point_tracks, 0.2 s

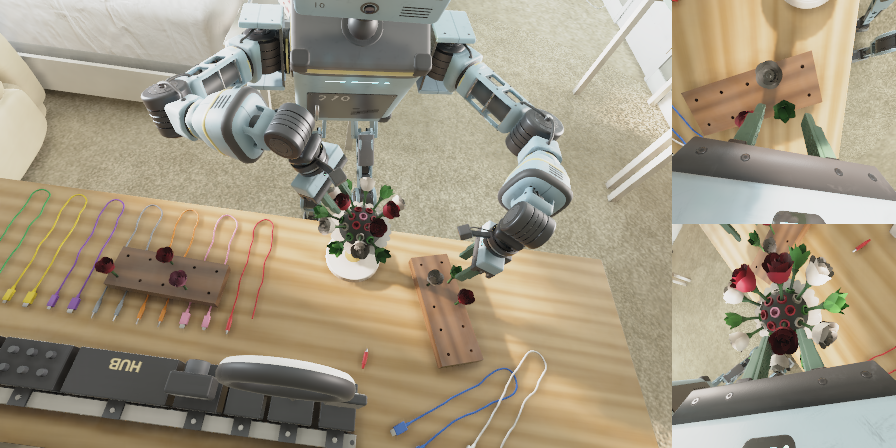R 10 -51 751, 42 51 75, -53 81 -25, 36. L 305 100 837, -27 47 84, 35 -76 54, 52. Base. Camera 880, 7 -51 -86
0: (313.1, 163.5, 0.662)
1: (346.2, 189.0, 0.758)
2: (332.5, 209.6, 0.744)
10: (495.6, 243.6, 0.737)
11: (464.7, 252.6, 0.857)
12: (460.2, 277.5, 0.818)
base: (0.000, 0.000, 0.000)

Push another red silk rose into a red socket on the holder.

0: (313.1, 163.6, 0.662)
1: (345.6, 190.0, 0.758)
2: (333.1, 208.8, 0.745)
10: (494.9, 244.3, 0.741)
11: (464.1, 253.2, 0.861)
12: (459.7, 278.0, 0.822)
